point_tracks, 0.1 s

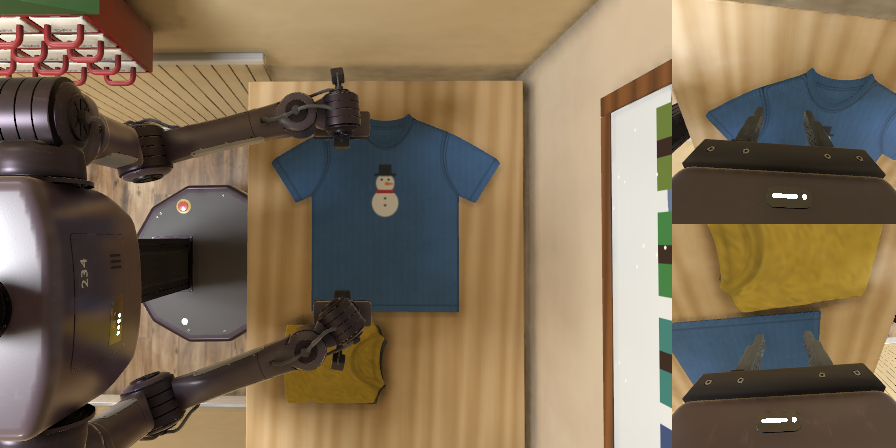R 15 177 1206, 2 3 100, -100 0 2, 56. L 13 -192 1219, 2 3 100, 100 0 -2, 56. Base. Camera 2092, -2 -3 -100
0: (341.2, 313.7, 1.086)
1: (359.7, 306.4, 1.205)
2: (324.2, 306.3, 1.207)
10: (340.5, 121.8, 1.099)
11: (358.8, 133.6, 1.218)
12: (323.2, 133.6, 1.220)
base: (0.000, 0.000, 0.000)

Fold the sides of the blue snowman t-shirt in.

0: (342.9, 311.2, 1.108)
1: (360.9, 304.1, 1.227)
2: (325.9, 303.9, 1.228)
10: (342.1, 123.2, 1.119)
11: (360.0, 134.1, 1.238)
12: (325.0, 134.2, 1.239)
